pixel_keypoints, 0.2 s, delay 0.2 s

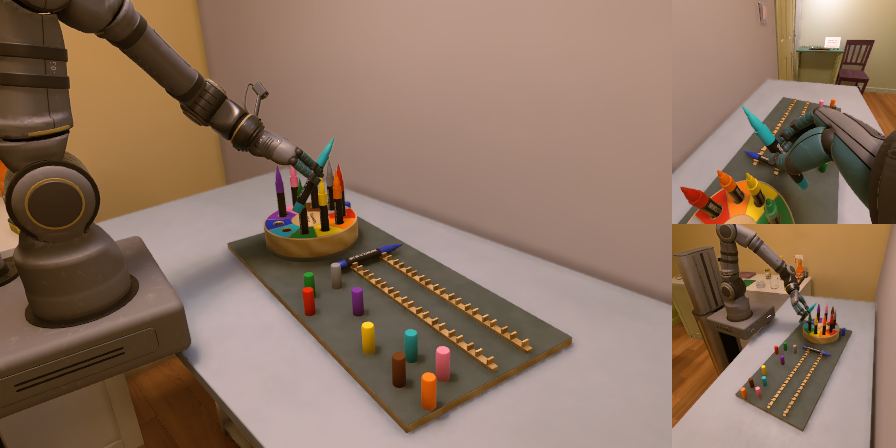R -40 -89 913, 61 45 66, 54 37 -75, 11, tips 12 28 104, 17 52 105, 3 52 105. Base. Camera 474, -7 -91 -40

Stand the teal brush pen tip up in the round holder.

R383400546441420529446424539t501511496i500493498m500497499 B500500500
